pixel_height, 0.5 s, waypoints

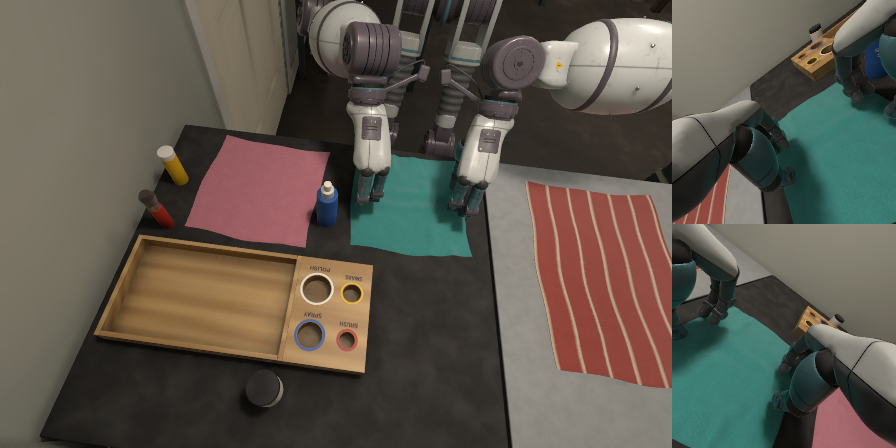R 92 586 426, 1 100 0, -4 0 -100, 34, tips 22 31 153, 30 85 155, 6 85 154. L 271 586 406, 1 100 0, 14 0 99, 34, tips 21 -30 154, 30 -85 155, 6 -85 155. Base. Camera 625, 3 87 49, 100 -4 0

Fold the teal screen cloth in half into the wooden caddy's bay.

R367189020500501500500t500500500i500500500 L452199022500500500501t500500500i500500500m500500500
